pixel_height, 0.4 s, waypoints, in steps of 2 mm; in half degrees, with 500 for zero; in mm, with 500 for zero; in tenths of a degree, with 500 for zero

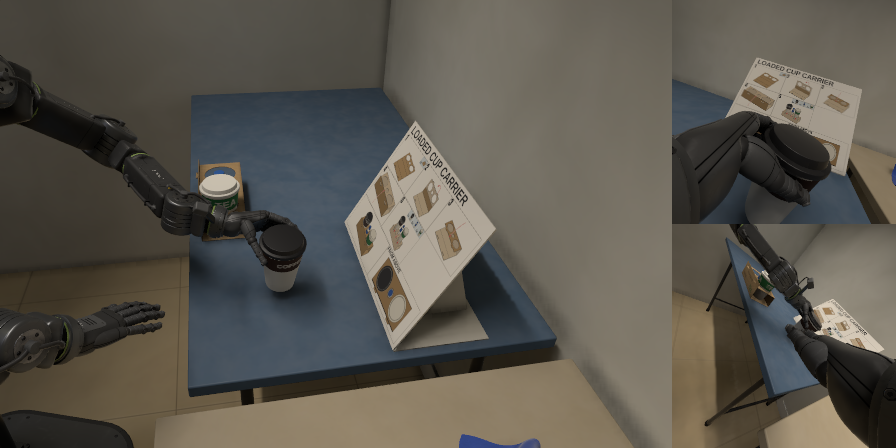R -317 673 596, 11 98 17, 52 -21 83, 25, tips 47 87 63, 23 120 81, 4 129 85, -15 122 81, -33 101 74. L -85 666 867, 70 46 -55, -68 19 -71, 76, tips 11 3 105, 17 -88 103, 3 -83 105, -10 -81 102, -23 -82 89. Base. Camera 1550, 2 57 82, 100 -4 0

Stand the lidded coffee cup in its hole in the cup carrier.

R113352438500500500501r500500500l499501498 L312197471499504498486t505464500i500512503m501519498r500500500l500500500 B500500500
